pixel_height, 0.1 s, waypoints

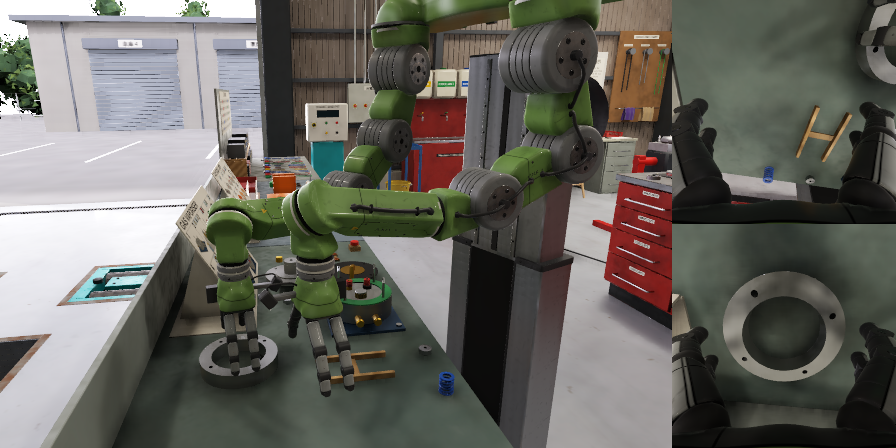R -196 475 793, 0 100 0, 33 0 -95, 126, tips 18 -88 137, 18 88 138, -18 88 138, -18 -88 138. L -34 418 656, 0 100 0, -36 0 93, 126, tips 19 88 138, 18 -88 138, -18 -88 138, -18 88 138. Base. Camera 519, 0 28 96, 100 1 0

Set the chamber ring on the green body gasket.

R238355021t500501501i500500500m500500500r500500500 L317358100500500500500t500500500i500499499m500499499r500500500 B501500500
